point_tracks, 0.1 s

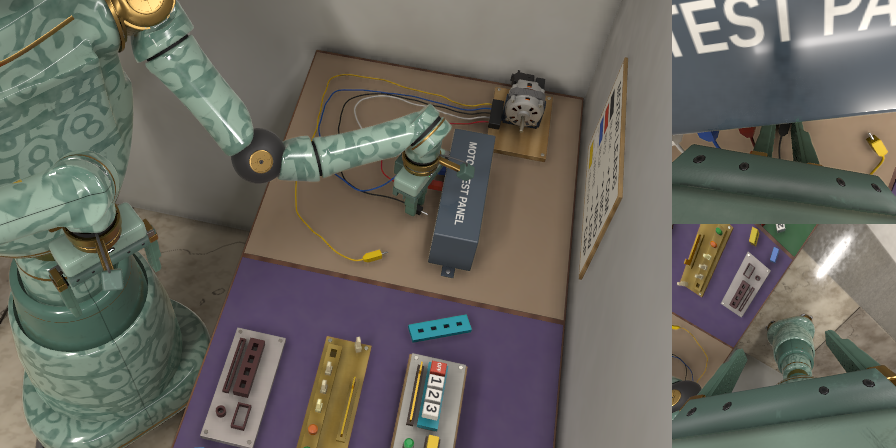R -300 81 1125, -2 58 81, -79 48 -37, 110. L 152 -39 1597, 0 59 81, -55 68 -49, 22. Base. Camera 2086, 2 -59 -81
0: (95.2, 231.8, 1.028)
1: (155.7, 258.8, 1.149)
2: (70.2, 307.6, 1.101)
10: (419.5, 162.7, 1.500)
11: (408.6, 210.1, 1.587)
12: (419.4, 195.8, 1.607)
base: (0.000, 0.000, 0.000)

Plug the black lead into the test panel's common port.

0: (95.8, 231.6, 1.028)
1: (156.2, 258.7, 1.149)
2: (70.7, 307.5, 1.101)
10: (419.1, 165.2, 1.504)
11: (410.2, 208.3, 1.597)
12: (415.4, 201.4, 1.607)
